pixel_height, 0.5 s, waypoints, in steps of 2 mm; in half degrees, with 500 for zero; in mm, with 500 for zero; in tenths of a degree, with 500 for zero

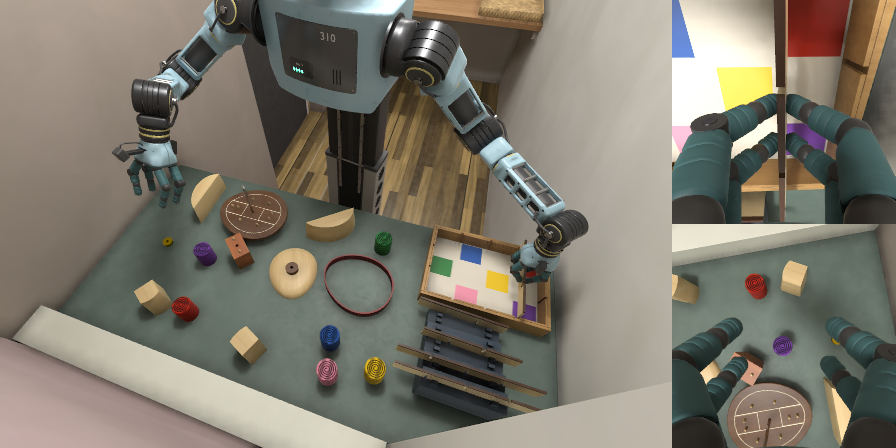R -443 595 508, -24 87 -44, -88 0 48, 63, tips 19 -40 131, 19 40 131, -19 40 131, -19 -40 131. L 496 844 407, 3 100 -2, 94 -3 -34, 0, tips 19 6 130, 19 -8 130, -19 -8 130, -19 6 130. Base. Camera 1769, -2 82 57, 100 3 0

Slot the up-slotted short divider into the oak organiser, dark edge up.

R156193587500500500501t500500500i500500500m500500500r500500500 L522274460500500500500t500477486i500538469m500537470r500465473 B500500500
